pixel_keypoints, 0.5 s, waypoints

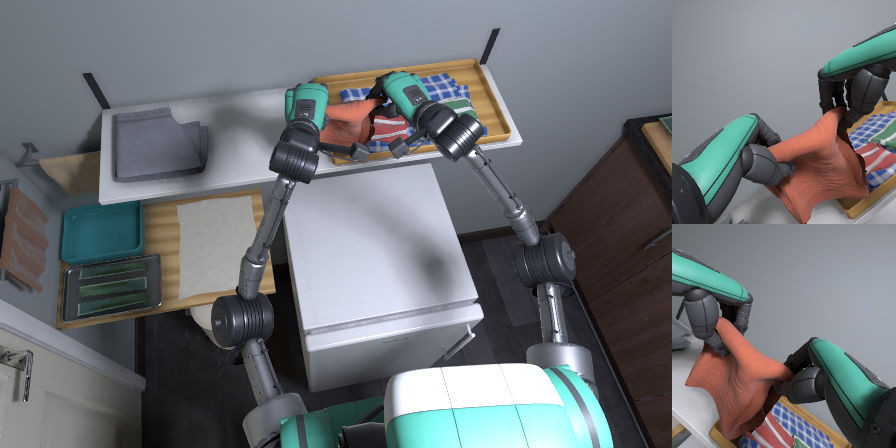R 75 -238 920, -41 -3 91, -33 -93 -18, 2, tips 15 37 125, 22 55 127, 3 54 126, -12 47 122, -28 48 109. L -25 -223 908, 12 -12 99, -3 99 13, 3, tips 14 -31 125, 19 -50 125, 4 -49 127, -12 -47 122, -28 -59 109. Base. Camera 1360, 4 -47 -88

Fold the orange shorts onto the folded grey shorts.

R568297499536325499534314500t502525489i498483493m501492496r500500500l500500500 L474316499485335499486322500t503476491i501512496m501508496r500500500l500500500 B500625499
